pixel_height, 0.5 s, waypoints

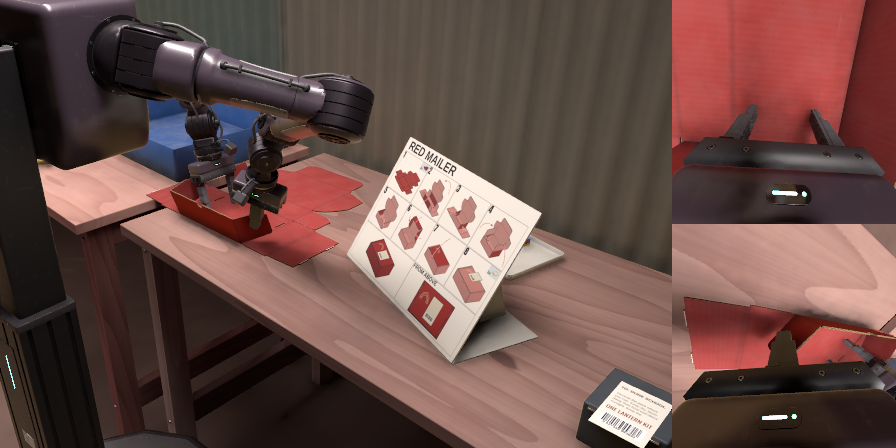R -178 656 1309, -17 93 32, -92 -27 28, 0. L -293 707 1516, 19 97 -17, -67 0 -74, 76. Base. Camera 724, 0 45 89, 100 -1 0

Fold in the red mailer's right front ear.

R229213063494535512501 L220206006500500500500 B500500500
